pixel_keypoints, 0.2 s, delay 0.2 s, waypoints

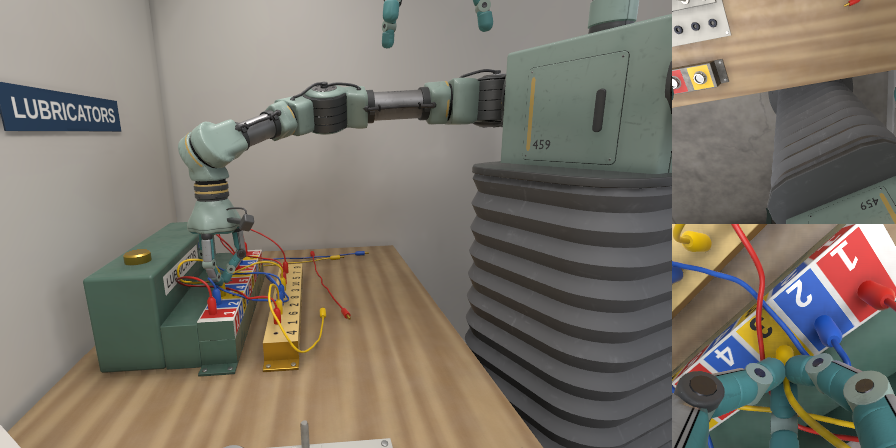R -219 99 732, 3 97 23, -92 12 -38, 2, tips 0 -8 147, 9 4 147, -8 5 147. L 112 -263 509, 3 97 23, -40 -20 89, 142, tips 0 82 147, 71 -41 147, -71 -41 147. Base. Camera 384, -3 -97 -23

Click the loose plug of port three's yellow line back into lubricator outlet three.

R378485500397574507372580494t500486500i511507500m488506500 L585097500551223500626174500 B500500500
